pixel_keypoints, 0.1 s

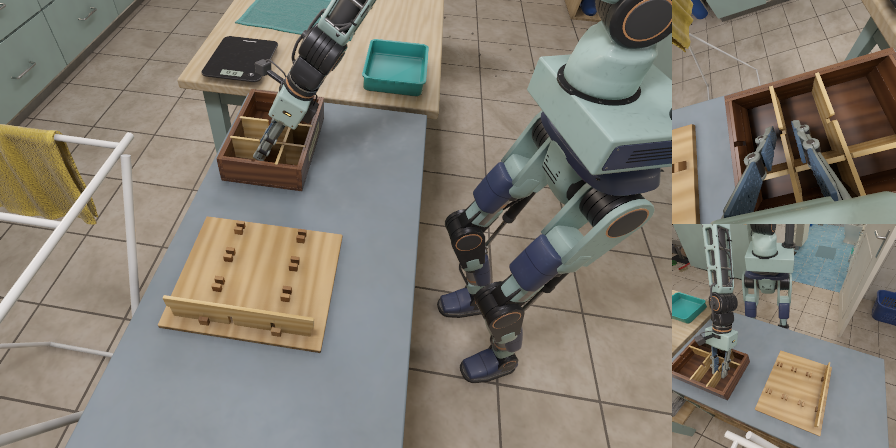R -158 -171 1023, -48 50 72, 18 -75 64, 30. Base. Camera 720, 2 -65 -76

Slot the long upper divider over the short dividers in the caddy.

R449318486424385487430364487 B500500500
